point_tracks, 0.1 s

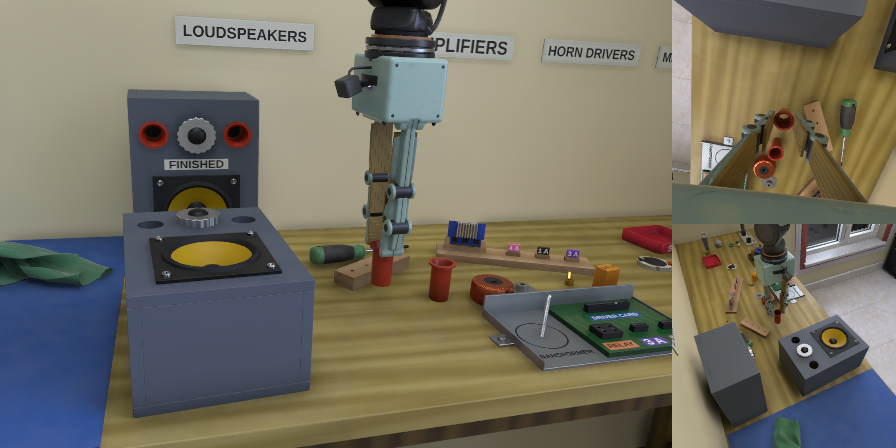R 69 13 815, -5 95 31, -34 -31 89, 38. Camera 369, 5 -95 -31
0: (390.8, 147.7, 0.778)
1: (392.5, 238.9, 0.789)
2: (375.5, 225.6, 0.841)

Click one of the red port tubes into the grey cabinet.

0: (385.1, 117.2, 0.762)
1: (386.6, 210.5, 0.774)
2: (370.1, 199.1, 0.824)
